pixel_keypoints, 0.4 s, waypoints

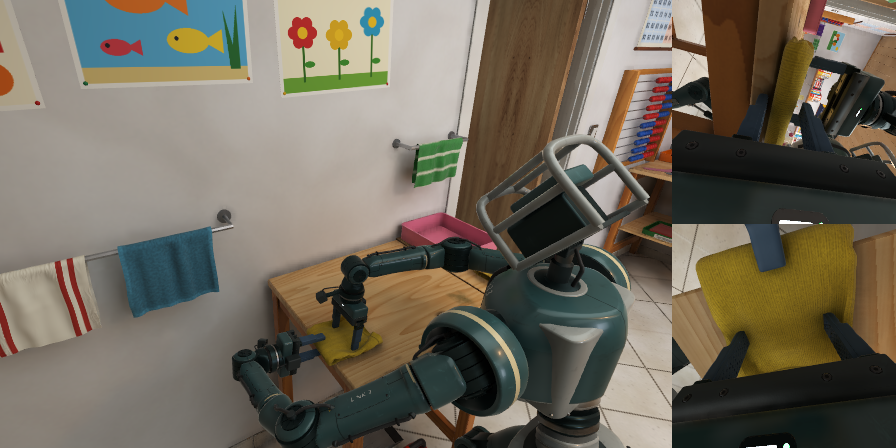R 26 312 1066, -11 92 37, -51 -38 78, 92. L -47 332 1037, 85 -8 52, 13 -92 -36, 39. Base. Camera 762, 1 -90 -43

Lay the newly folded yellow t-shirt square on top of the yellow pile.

R513610500520683497497644503 L442697502483669504482689499 B500500500
